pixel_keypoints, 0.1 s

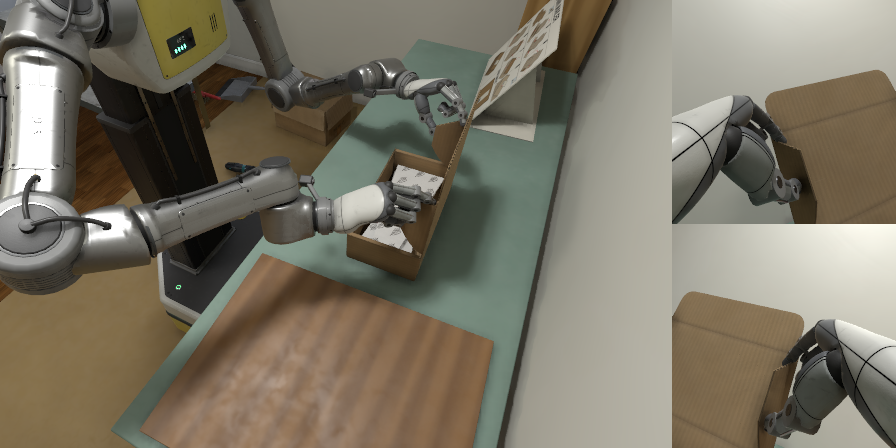R 139 -23 727, 83 20 52, 55 -37 -75, 44, tips 12 8 134, 17 90 136, 7 47 80, -11 43 72. L 248 -207 876, 41 91 -9, -51 31 80, 30, tips 14 -20 134, 18 -85 135, 7 -47 77, -11 -44 69. Base. Camera 1525, 0 -65 -76

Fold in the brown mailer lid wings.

R522456500568486491585471509t501515500i500486499m500500496r500500497 L589286502609361489616354517t501478495i501525495m500500497r500500497 B500500500
